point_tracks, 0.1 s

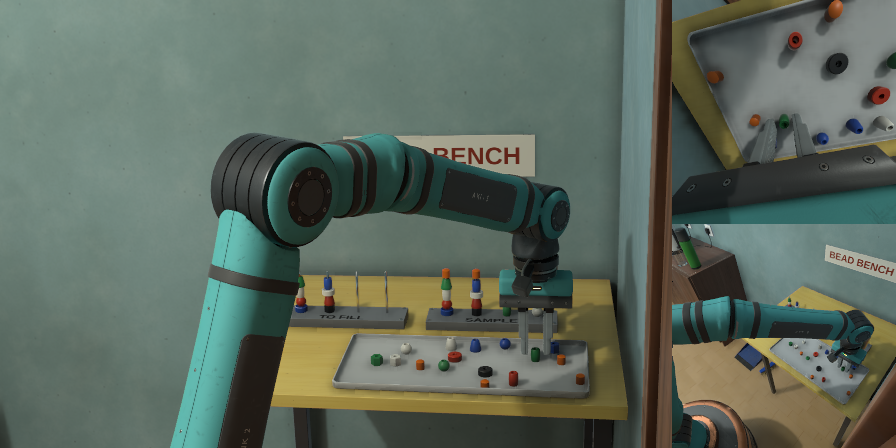R 316 193 1735, 5 95 30, -98 0 19, 23. Camera 757, -5 -95 -30
0: (534.8, 273.6, 1.699)
1: (548.7, 345.0, 1.731)
2: (520.9, 344.3, 1.739)

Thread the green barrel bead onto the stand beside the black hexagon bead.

0: (534.5, 279.0, 1.702)
1: (548.3, 350.3, 1.734)
2: (520.6, 349.6, 1.742)
